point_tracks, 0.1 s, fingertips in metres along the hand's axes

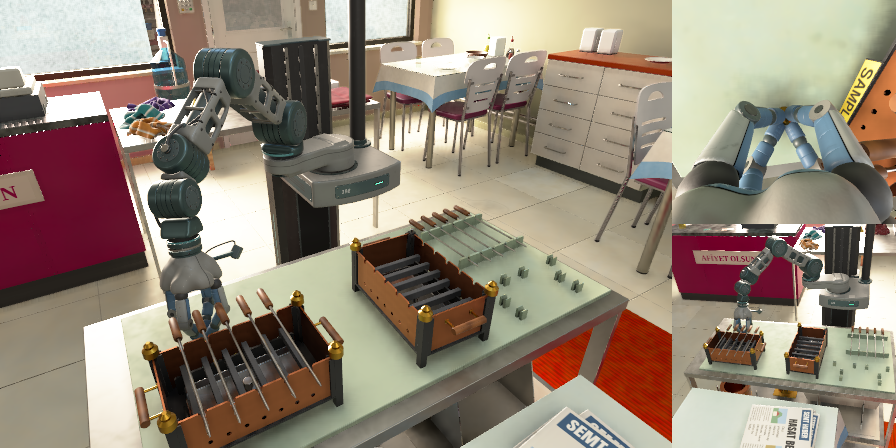R -259 206 849, 10 96 26, -14 27 -95, 7, tips 0 -11 156, 15 0 158, 0 16 157, -12 0 157. Base. Camera 623, -3 -87 -49
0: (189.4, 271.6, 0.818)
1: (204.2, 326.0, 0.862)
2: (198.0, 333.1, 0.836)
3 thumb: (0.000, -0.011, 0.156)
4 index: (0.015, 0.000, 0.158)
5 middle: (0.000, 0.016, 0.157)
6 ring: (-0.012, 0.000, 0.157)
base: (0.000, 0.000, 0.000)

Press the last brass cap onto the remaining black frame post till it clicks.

0: (187.1, 261.4, 0.813)
1: (201.3, 317.5, 0.853)
2: (196.7, 322.5, 0.834)
3 thumb: (0.000, 0.005, 0.146)
4 index: (-0.016, 0.000, 0.137)
5 middle: (0.000, -0.012, 0.139)
6 ring: (0.015, 0.000, 0.138)
